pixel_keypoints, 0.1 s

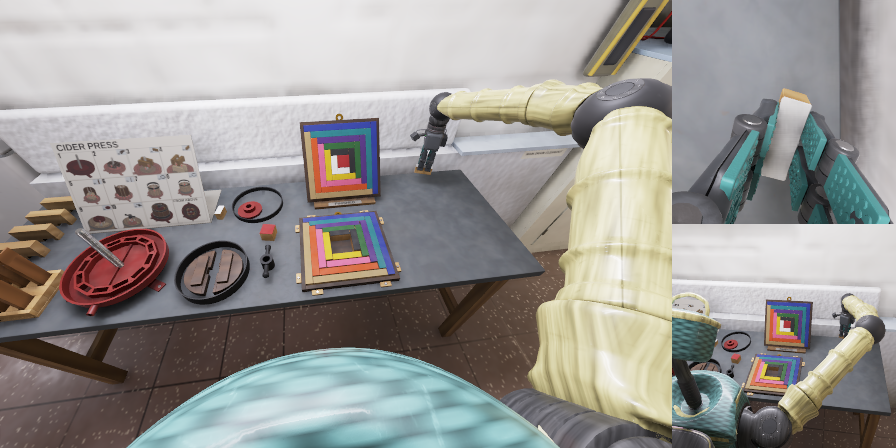R 365 -244 982, 1 68 73, 26 -71 65, 21. Base. Camera 1347, 0 -68 -73

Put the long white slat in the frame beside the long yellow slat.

R590369457581414464582409456 B500500500
